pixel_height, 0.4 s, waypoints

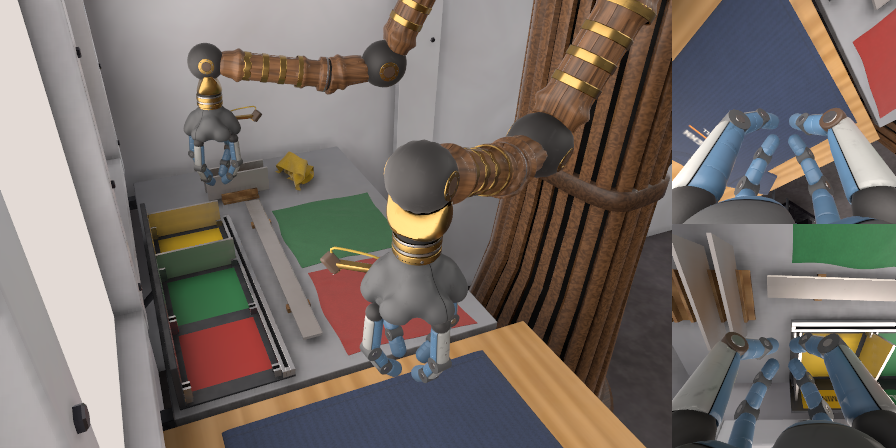R -311 667 1271, -4 100 -3, -40 -4 -91, 28, tips 0 -24 178, 24 0 179, 0 24 179, -24 0 179. L 89 585 564, 0 100 0, -48 0 88, 28, tips 0 24 179, 23 0 179, 0 -23 178, -23 0 178. Base. Camera 794, -1 54 84, 100 2 0

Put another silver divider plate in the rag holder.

R230152117499502503499t500500500i500500500m500500500r500500500 L408357210500500500500t500500500i500500500m500500500r500500500 B500500500
